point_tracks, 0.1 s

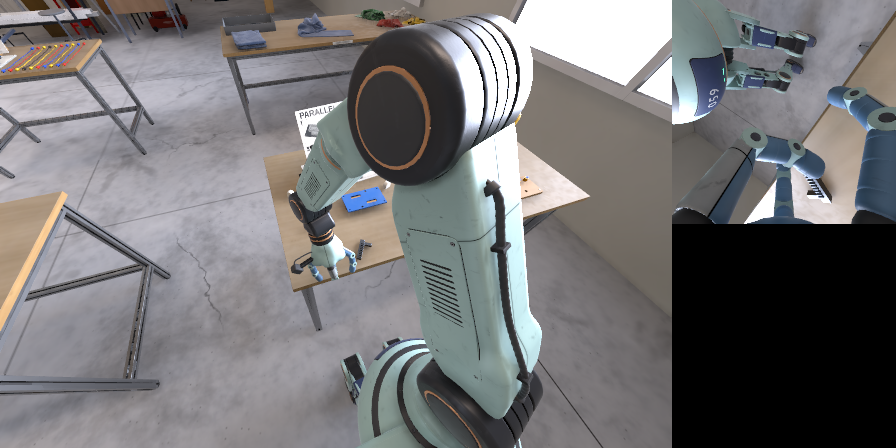R 2 157 630, 23 81 53, -13 -52 85, 77, tips 0 28 102, 48 28 147, -49 28 147. Base. Camera 658, 0 -58 -81
0: (324.7, 246.5, 0.566)
1: (338.2, 292.3, 0.589)
2: (333.6, 267.1, 0.671)
3: (0.000, 0.028, 0.102)
4: (0.048, 0.028, 0.147)
5: (-0.049, 0.028, 0.147)
base: (0.000, 0.000, 0.000)

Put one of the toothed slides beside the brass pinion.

0: (331.5, 244.9, 0.570)
1: (342.3, 291.8, 0.589)
2: (331.9, 268.7, 0.671)
5: (-0.048, 0.028, 0.147)
